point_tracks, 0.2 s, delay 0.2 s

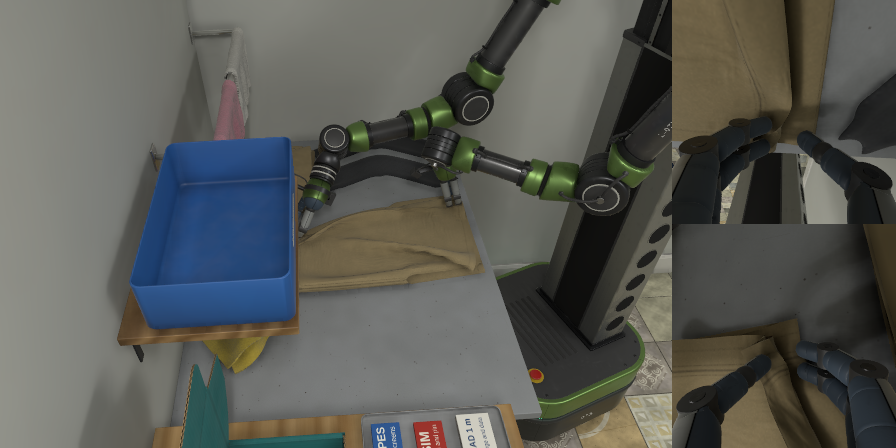R -96 20 1402, -42 81 42, -3 -48 88, 23, tips 0 -21 146, 12 19 147, -12 19 147. L 301 -73 1485, 30 67 68, -4 -70 71, 23, tips 0 21 146, 12 -20 147, -12 -20 146. Base. Camera 1001, -3 -73 -68
0: (315.5, 190.8, 1.351)
1: (295.6, 235.6, 1.383)
2: (296.1, 227.1, 1.420)
3: (0.000, -0.021, 0.146)
4: (0.012, 0.019, 0.147)
5: (-0.012, 0.019, 0.147)
10: (442.5, 160.6, 1.404)
11: (448.8, 189.4, 1.500)
12: (452.0, 200.5, 1.469)
13: (0.000, 0.021, 0.146)
14: (0.012, -0.020, 0.147)
15: (-0.012, -0.020, 0.146)
base: (0.000, 0.000, 0.000)

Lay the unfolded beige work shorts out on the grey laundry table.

0: (314.8, 185.1, 1.366)
1: (295.2, 229.4, 1.399)
2: (295.6, 220.4, 1.438)
4: (0.012, 0.020, 0.147)
5: (-0.012, 0.021, 0.147)
10: (440.2, 157.2, 1.416)
11: (447.5, 182.2, 1.519)
12: (450.5, 194.6, 1.489)
13: (0.000, 0.022, 0.146)
